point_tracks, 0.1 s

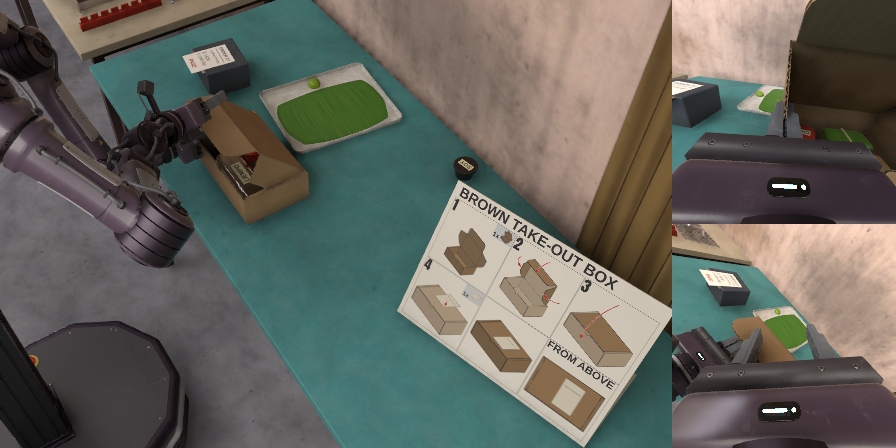R -263 -250 1544, 44 -48 76, 78 -21 -59, 64. L -264 -232 1695, 82 -45 34, 56 61 -55, 2. Base. Camera 1254, 0 -64 -77
0: (172.4, 123.7, 1.453)
1: (194.2, 107.8, 1.568)
2: (221.7, 95.4, 1.519)
10: (170.8, 142.9, 1.655)
11: (220.7, 123.4, 1.689)
12: (216.0, 118.2, 1.701)
base: (0.000, 0.000, 0.000)

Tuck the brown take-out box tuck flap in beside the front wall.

0: (179.6, 135.1, 1.483)
1: (200.7, 119.1, 1.599)
2: (228.0, 107.0, 1.549)
10: (170.8, 143.0, 1.653)
11: (220.5, 123.2, 1.689)
12: (216.3, 118.5, 1.700)
